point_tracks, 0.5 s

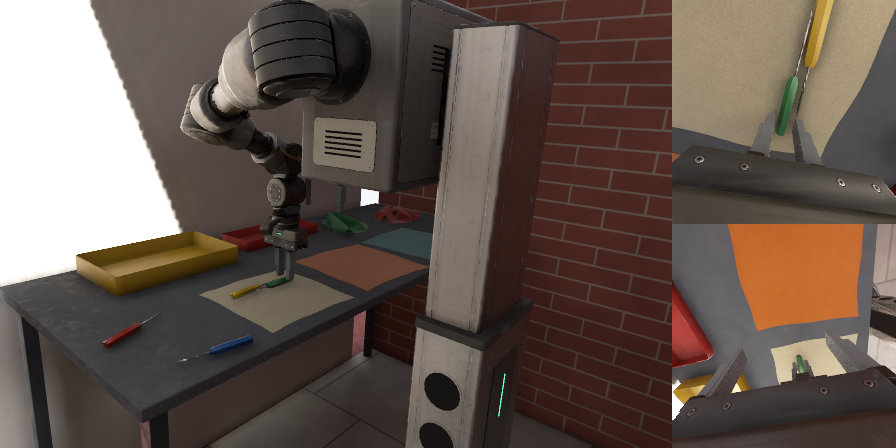R -35 -54 1274, -5 97 25, 76 20 -62, 110. L -129 123 1187, -5 97 24, -77 -19 62, 26. Base. Camera 448, 4 -97 -25
0: (324.0, 159.0, 1.244)
1: (304.9, 199.2, 1.314)
2: (340.7, 207.3, 1.234)
10: (285.1, 225.6, 1.158)
11: (277.9, 269.2, 1.201)
12: (290.5, 273.8, 1.173)
base: (0.000, 0.000, 0.000)

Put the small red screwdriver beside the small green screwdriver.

0: (324.0, 158.9, 1.244)
1: (304.9, 199.2, 1.314)
2: (340.6, 207.3, 1.234)
10: (268.8, 210.3, 1.106)
11: (261.1, 256.3, 1.150)
12: (275.4, 261.0, 1.121)
